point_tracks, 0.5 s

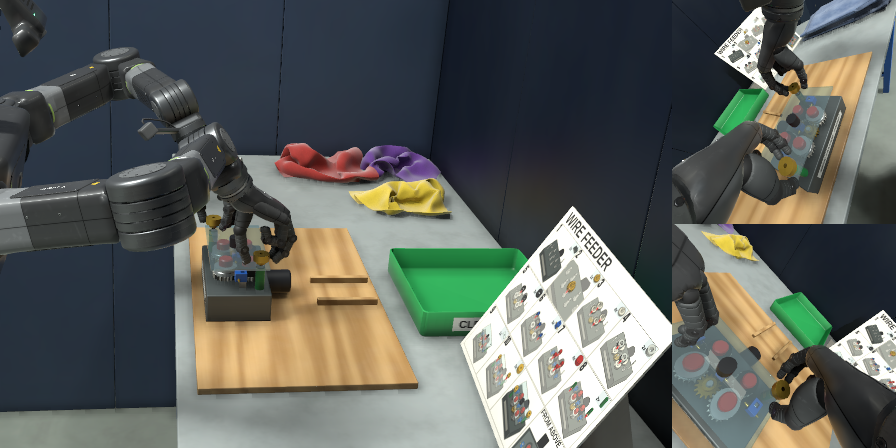R -126 52 1541, -8 92 37, 90 -9 43, 35, tips 15 22 124, 23 71 126, 6 71 125, -10 41 62, -22 39 58. L -223 -9 1674, -8 92 38, -89 -24 40, 33, tips 15 -23 125, 24 -71 126, 6 -71 125, -10 -40 66, -22 -39 59. Base. Camera 762, 8 -92 -38
0: (263.9, 186.9, 1.497)
1: (244.8, 255.5, 1.530)
2: (275.0, 252.0, 1.553)
3: (0.015, 0.022, 0.124)
4: (0.023, 0.071, 0.126)
5: (0.006, 0.071, 0.125)
6: (-0.010, 0.041, 0.062)
7: (-0.022, 0.039, 0.058)
10: (215.4, 155.6, 1.629)
11: (201.5, 214.5, 1.684)
12: (225.7, 221.3, 1.663)
13: (0.015, -0.023, 0.125)
14: (0.024, -0.071, 0.126)
15: (0.006, -0.071, 0.125)
16: (-0.010, -0.040, 0.066)
17: (-0.022, -0.039, 0.059)
base: (0.000, 0.000, 0.000)

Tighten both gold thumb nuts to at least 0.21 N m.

0: (264.1, 187.1, 1.495)
1: (255.7, 260.1, 1.516)
2: (265.2, 247.8, 1.565)
3: (0.016, 0.021, 0.124)
4: (0.024, 0.072, 0.126)
6: (-0.010, 0.041, 0.066)
7: (-0.021, 0.039, 0.059)
10: (216.0, 155.5, 1.628)
11: (199.5, 218.5, 1.664)
12: (228.2, 217.1, 1.682)
14: (0.024, -0.070, 0.126)
15: (0.006, -0.071, 0.126)
17: (-0.021, -0.039, 0.059)
